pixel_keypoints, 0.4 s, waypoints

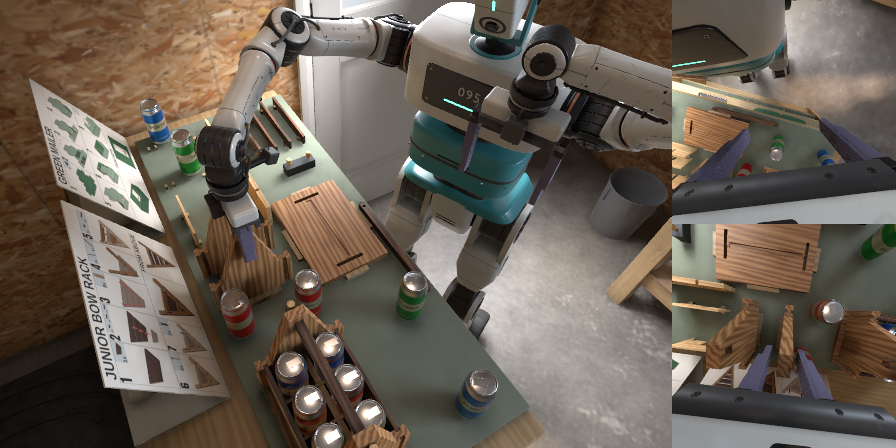R -181 43 939, 0 62 78, 49 68 -54, 44. L 302 -82 877, 0 62 78, 80 47 -37, 128. Base. Camera 967, 0 -62 -78

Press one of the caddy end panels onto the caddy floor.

R405511568408547560420580562 L680357500 B500500500
